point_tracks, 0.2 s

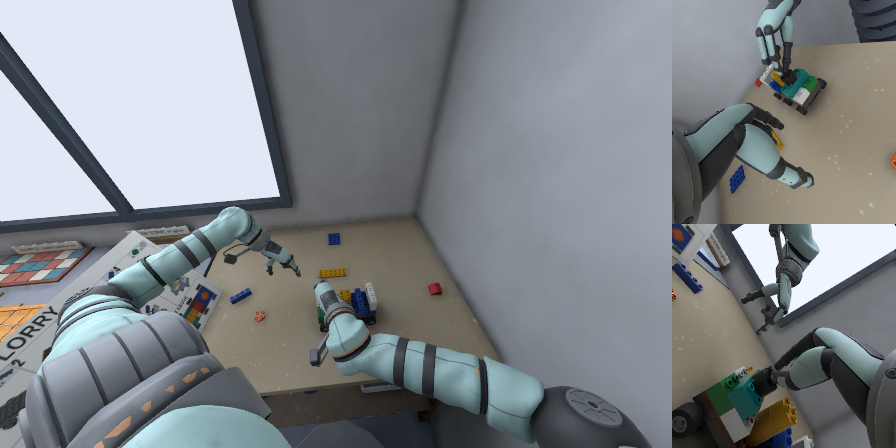R -28 184 587, -1 27 96, -44 -87 23, 0, tips 12 31 104, 14 47 106, 5 36 62. L -152 146 663, 3 77 63, -99 -4 10, 50, tips 13 3 104, 13 -82 105, 5 -36 62. Base. Head 40 35. Camera 622, -5 -78 -63
0: (322.3, 295.3, 0.472)
1: (326.0, 296.9, 0.585)
2: (322.7, 289.7, 0.590)
3: (0.012, 0.031, 0.104)
4: (0.014, 0.047, 0.106)
5: (0.005, 0.036, 0.062)
10: (275.7, 243.2, 0.588)
11: (272.3, 271.5, 0.667)
12: (295.3, 273.0, 0.660)
13: (0.013, 0.003, 0.104)
14: (0.013, -0.082, 0.105)
15: (0.005, -0.036, 0.062)
base: (0.000, 0.000, 0.000)
head: (0.698, 0.611)

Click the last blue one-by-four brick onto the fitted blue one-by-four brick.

0: (322.7, 296.1, 0.474)
1: (327.3, 299.8, 0.586)
2: (322.0, 288.2, 0.594)
3: (0.015, 0.017, 0.106)
10: (262.5, 246.9, 0.596)
11: (260.2, 275.9, 0.671)
12: (283.6, 274.3, 0.673)
